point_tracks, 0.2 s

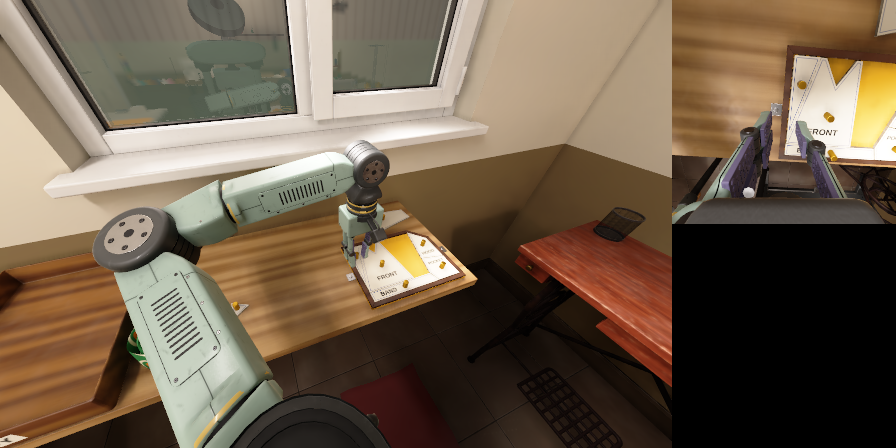R 55 76 570, 1 76 65, 91 -27 31, 30. Base. Head -14 40. Camera 517, 0 -76 -64
0: (359.5, 216.2, 0.492)
1: (347.6, 256.0, 0.563)
2: (365.0, 249.9, 0.578)
base: (0.000, 0.000, 0.000)
head: (-0.251, 0.700)

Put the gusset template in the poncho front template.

0: (336.9, 220.8, 0.479)
1: (327.6, 261.8, 0.547)
2: (345.2, 254.3, 0.566)
